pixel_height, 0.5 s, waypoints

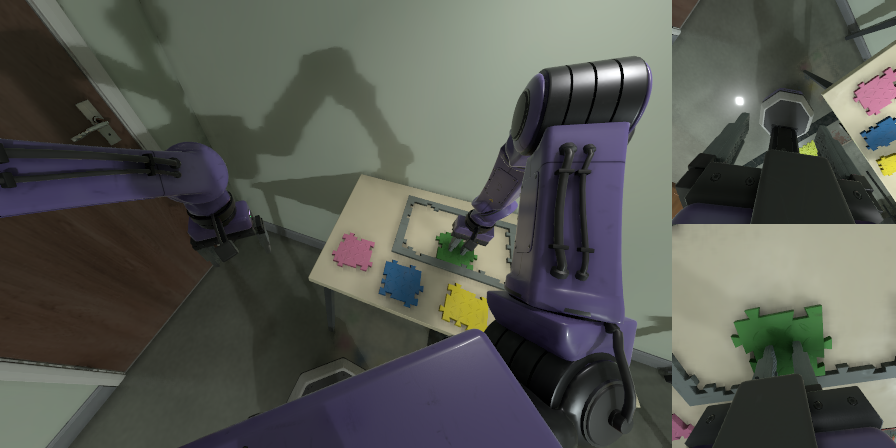R 391 617 379, 0 100 0, 92 0 -39, 26. L -199 412 243, 0 100 0, 95 0 31, 94. Base. Camera 639, 0 79 61, 100 0 0

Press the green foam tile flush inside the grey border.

R460245049500500500504 L241250227500500500500 B500500500
